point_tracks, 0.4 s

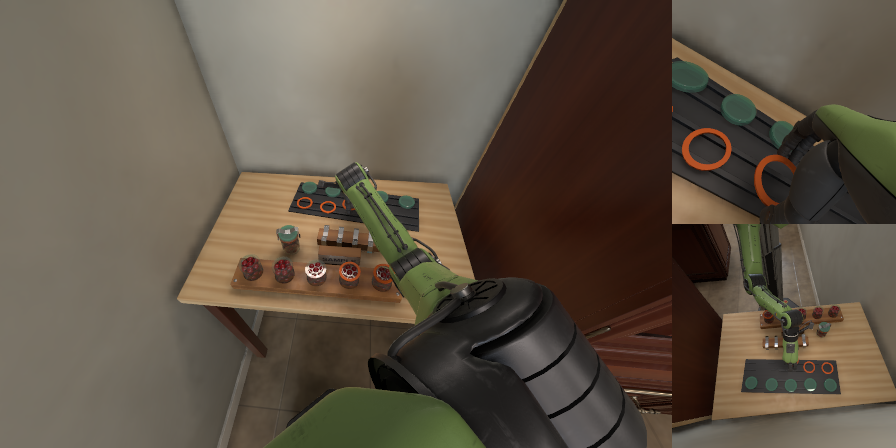R 52 -73 866, 0 64 77, 24 -75 62, 56, tips 15 11 125, 23 82 125, 6 82 125, -10 40 65. Base. Camera 698, 0 -64 -77
0: (351.8, 174.6, 0.774)
1: (347.7, 209.8, 0.843)
2: (352.2, 194.6, 0.890)
3: (0.015, 0.011, 0.125)
4: (0.023, 0.082, 0.125)
5: (0.006, 0.082, 0.125)
6: (-0.010, 0.040, 0.065)
base: (0.000, 0.000, 0.000)

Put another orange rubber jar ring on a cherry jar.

0: (340.6, 185.8, 0.696)
1: (338.6, 223.6, 0.764)
2: (341.1, 206.1, 0.811)
3: (0.015, 0.012, 0.125)
5: (0.006, 0.081, 0.125)
